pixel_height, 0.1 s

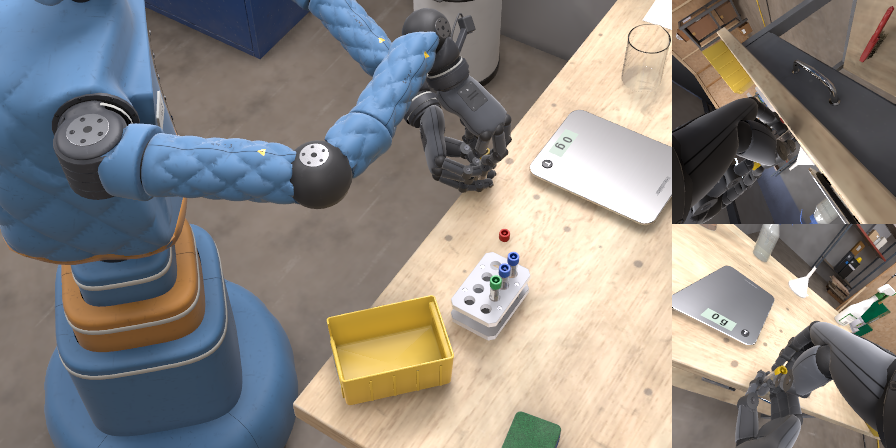R 139 1326 1191, 0 100 0, 71 0 -70, 11, tips 16 33 124, 25 61 125, 6 60 125, -13 42 57. L 147 1386 1191, 92 19 -33, 36 -18 91, 0, tips 25 -45 121, 25 -61 123, 6 -32 84, -13 -49 118. Camera 1409, -6 78 62, 100 7 0

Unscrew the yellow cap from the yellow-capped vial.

R483147083500500500503t500498500i500502500m500502499r500499500 L487172023500500500501t501484492i499512495m500494510r501509494
